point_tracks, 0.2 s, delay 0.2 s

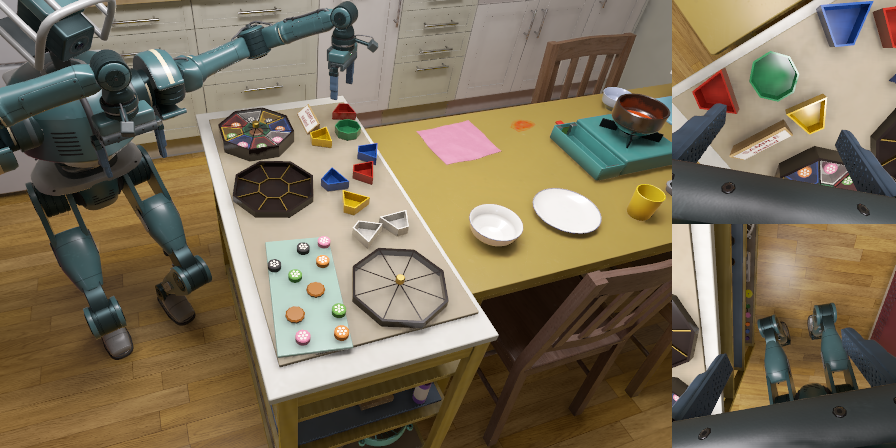R -428 -135 1086, -5 71 70, -78 40 -47, 110. L 18 -407 1514, -3 77 64, -39 58 -72, 110. Base. Camera 937, 5 -71 -70
0: (121.3, 111.1, 1.002)
1: (163.5, 149.6, 1.117)
2: (104.6, 170.6, 1.055)
10: (342.4, 46.5, 1.437)
11: (332.5, 95.1, 1.467)
12: (349.0, 78.1, 1.560)
base: (0.000, 0.000, 0.000)

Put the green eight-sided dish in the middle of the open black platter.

0: (121.3, 111.4, 1.003)
1: (163.5, 149.9, 1.117)
2: (104.5, 170.9, 1.056)
10: (347.7, 54.3, 1.446)
11: (336.8, 102.2, 1.483)
12: (353.3, 83.4, 1.572)
